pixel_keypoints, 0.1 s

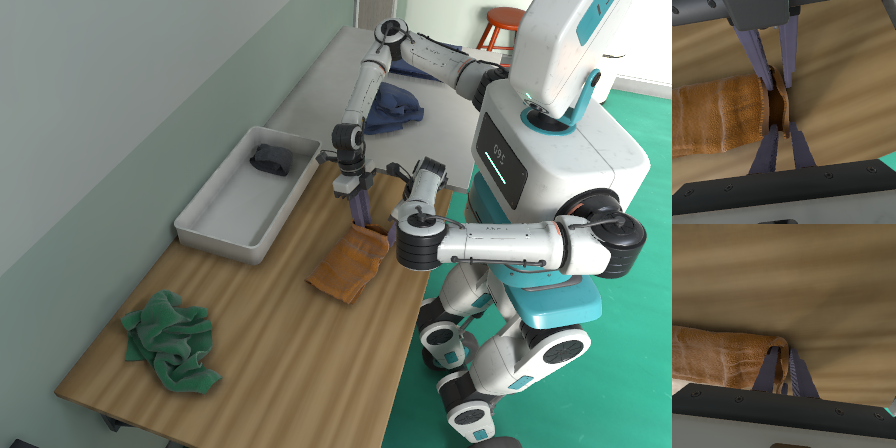R 74 -4 1407, 18 79 58, 56 -57 60, 22. L 148 36 1371, -24 58 78, 56 -58 60, 22. Base. Camera 1788, 3 -71 -70

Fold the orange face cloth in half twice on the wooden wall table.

R519441500522503500530490500 L571478500 B500500500
